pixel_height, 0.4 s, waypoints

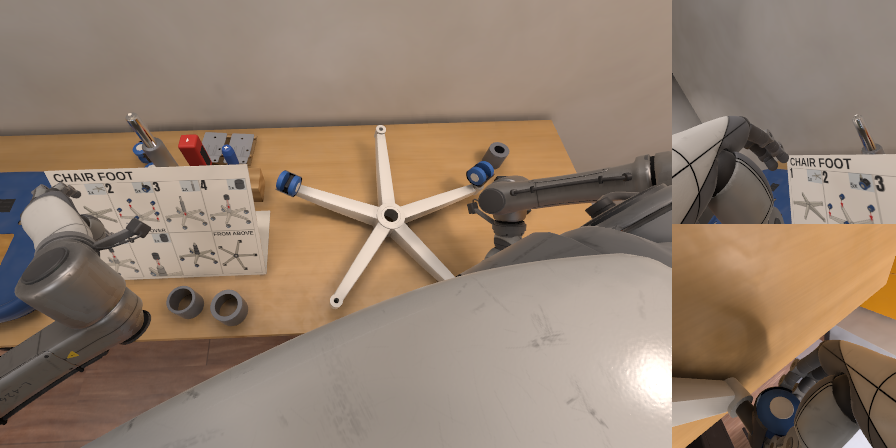R 344 734 208, -52 38 -77, 79 56 -25, 37, tips 14 23 133, 26 77 136, 6 75 135, -11 46 61. L -419 490 274, -24 87 43, 71 46 -54, 80, tips 11 -3 134, 25 -99 136, 7 -99 135, -11 -43 72. Base. Camera 813, 0 88 47, 100 0 0

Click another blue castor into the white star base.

R488284117488500490486t500511499i499491498m501495498r500501500 L091216323500500500499t500500500i500500500m500499500r500500500 B500500500
